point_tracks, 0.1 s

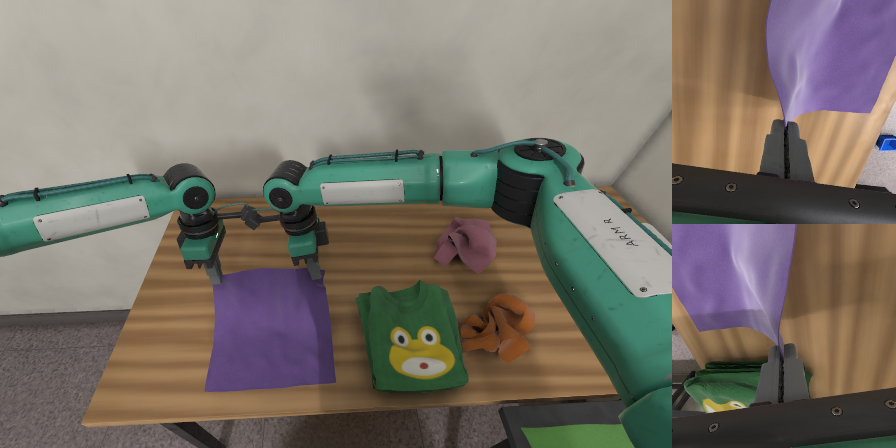R -43 101 674, 19 80 57, -4 -57 82, 2. L -249 110 667, 1 82 57, 5 57 -82, 2. Base. Head -3 46. Camera 1433, 0 -69 -72
0: (300.2, 225.5, 0.605)
1: (314.5, 274.4, 0.665)
2: (314.6, 267.2, 0.683)
10: (200.9, 229.2, 0.598)
11: (214.0, 279.4, 0.658)
12: (216.6, 272.0, 0.676)
base: (0.000, 0.000, 0.000)
head: (-0.053, 0.798)

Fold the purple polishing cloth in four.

0: (300.4, 219.5, 0.616)
1: (314.2, 266.7, 0.680)
2: (314.2, 259.7, 0.697)
10: (202.6, 222.9, 0.610)
11: (216.3, 270.9, 0.675)
12: (218.5, 264.2, 0.691)
